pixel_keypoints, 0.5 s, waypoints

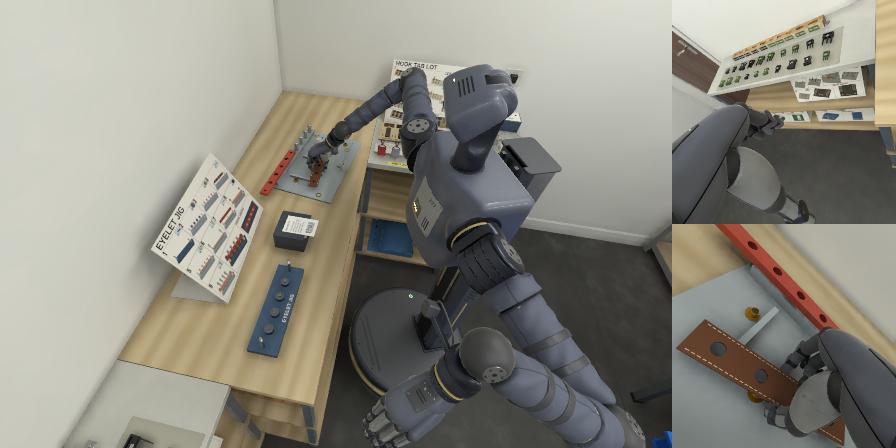R -81 -243 1475, -2 65 76, -99 -12 8, 23, tips 15 21 124, 15 73 126, 6 44 66, -10 40 59, -21 40 54. L 109 334 605, -2 65 76, 91 -31 29, 96, tips 15 12 123, 21 -106 124, 4 -106 125, -13 -107 122, -28 -104 102. Base. Camera 990, 2 -65 -76

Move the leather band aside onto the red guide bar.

R475371477479407479473406478t501511498i502488498m500501497r500502497l500502497 L571748501 B500500500
